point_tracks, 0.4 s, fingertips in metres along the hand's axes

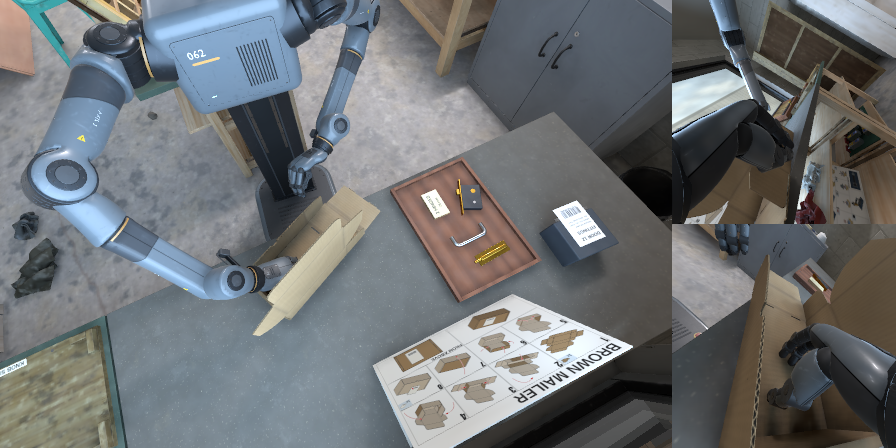R -145 144 896, 6 38 92, 90 -43 12, 51, tips 17 13 124, 27 82 125, 6 79 124, -16 80 121. L -113 -102 961, -13 89 44, 71 -23 67, 0, tips 17 -40 123, 24 -51 124, 6 -50 124, -13 -51 121. Base. Camera 1690, -7 -38 -92
0: (274.1, 262.6, 0.785)
1: (272.7, 279.2, 0.892)
2: (295.5, 268.1, 0.900)
3 thumb: (0.017, 0.013, 0.124)
4 index: (0.027, 0.082, 0.125)
5 middle: (0.006, 0.079, 0.124)
6 ring: (-0.016, 0.080, 0.121)
10: (301.3, 150.6, 0.909)
11: (300.6, 189.0, 0.968)
12: (295.5, 190.1, 0.955)
13 thumb: (0.017, -0.040, 0.123)
14 index: (0.024, -0.051, 0.124)
15 middle: (0.006, -0.050, 0.124)
16 ring: (-0.013, -0.051, 0.121)
base: (0.000, 0.000, 0.000)

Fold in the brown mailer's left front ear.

0: (276.1, 264.0, 0.798)
1: (272.3, 280.8, 0.903)
2: (296.6, 269.2, 0.914)
4 index: (0.027, 0.080, 0.124)
5 middle: (0.006, 0.092, 0.127)
6 ring: (-0.015, 0.080, 0.121)
10: (318.7, 163.4, 0.918)
11: (316.5, 200.4, 0.979)
12: (311.6, 201.6, 0.966)
13 thumb: (0.017, -0.042, 0.122)
14 index: (0.024, -0.048, 0.124)
15 middle: (0.006, -0.049, 0.124)
